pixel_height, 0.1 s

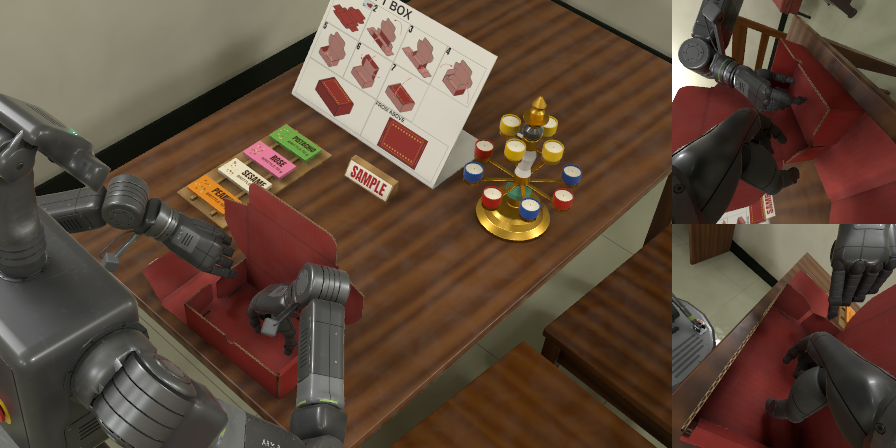R -45 1441 1110, 4 100 -4, -74 5 67, 38, tips 15 11 124, 15 83 125, 7 44 74, -10 41 66, -22 39 60. L -145 1377 1221, 38 81 45, -79 2 62, 25, tips 15 -20 124, 15 -75 125, 6 -44 69, -10 -40 62, -22 -40 55. Base. Camera 1468, 3 72 69, 100 -5 0

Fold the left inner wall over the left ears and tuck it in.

R272343010501500500501t500500500i500500500m500500500r500500500l500500500 L211260098477488504506t500505500i500496500m500501505r500500502l500500501 B500500500
